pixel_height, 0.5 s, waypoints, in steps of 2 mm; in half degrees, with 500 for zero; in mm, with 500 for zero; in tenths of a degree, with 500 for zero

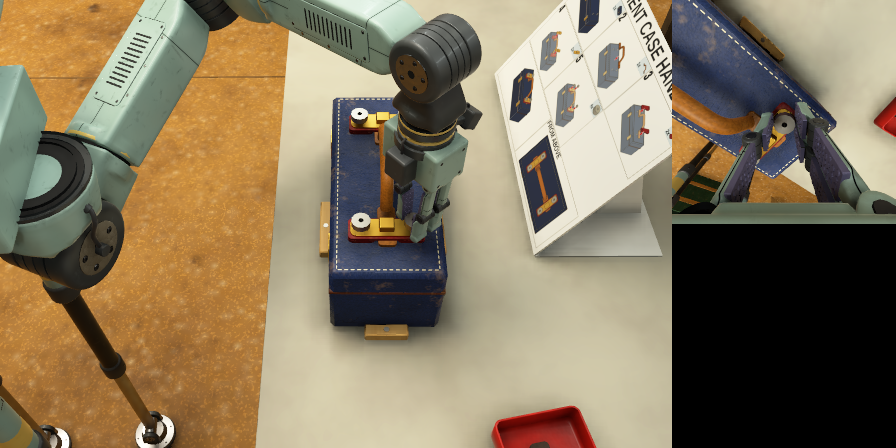R 93 675 549, 0 100 0, 65 0 -76, 26. Base. Camera 1639, -1 78 62, 100 1 0

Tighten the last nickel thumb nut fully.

R415214482500591500512
